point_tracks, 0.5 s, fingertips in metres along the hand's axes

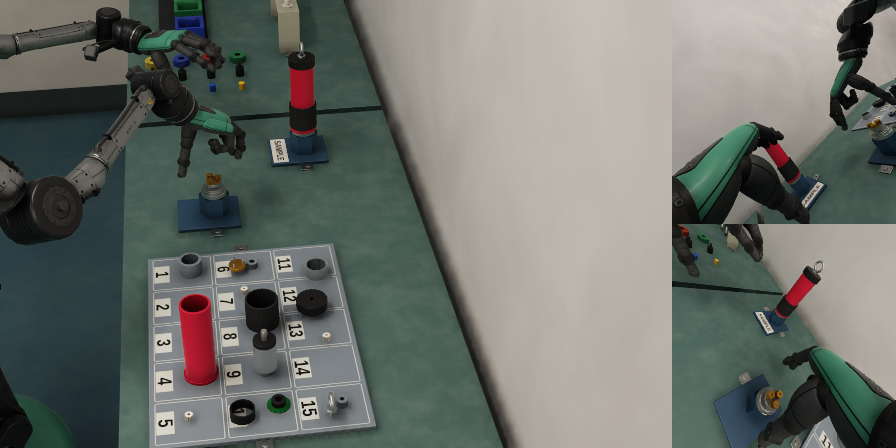R -230 -115 2037, 0 82 57, 78 -36 52, 96, tips 16 -11 123, 23 102 125, 6 103 126, -10 40 66, -21 39 59. L -274 -281 2193, 64 76 14, -63 41 67, 96, tips 15 12 123, 21 -106 124, 4 -106 125, -12 -107 122, -28 -104 102. Base. Camera 1184, 0 -82 -58
0: (204.5, 101.5, 1.968)
1: (181.7, 170.4, 2.007)
2: (235.0, 149.3, 2.067)
3 thumb: (0.016, -0.011, 0.123)
4 index: (0.023, 0.102, 0.125)
5 middle: (0.006, 0.103, 0.126)
6 ring: (-0.010, 0.040, 0.066)
7 little: (-0.021, 0.039, 0.059)
10: (154.8, 31.5, 2.177)
11: (179.5, 93.6, 2.232)
12: (211.7, 64.6, 2.155)
13 thumb: (0.015, 0.012, 0.123)
14 index: (0.021, -0.106, 0.124)
15 middle: (0.004, -0.106, 0.125)
16 ring: (-0.012, -0.107, 0.122)
17 little: (-0.028, -0.104, 0.102)
base: (0.000, 0.000, 0.000)

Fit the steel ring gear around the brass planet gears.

0: (213.6, 99.1, 1.945)
1: (196.4, 166.4, 1.990)
2: (238.2, 150.1, 2.036)
3 thumb: (0.015, 0.007, 0.124)
4 index: (0.024, 0.092, 0.125)
5 middle: (0.006, 0.090, 0.125)
10: (154.8, 31.5, 2.176)
11: (179.5, 93.7, 2.232)
12: (211.7, 64.6, 2.155)
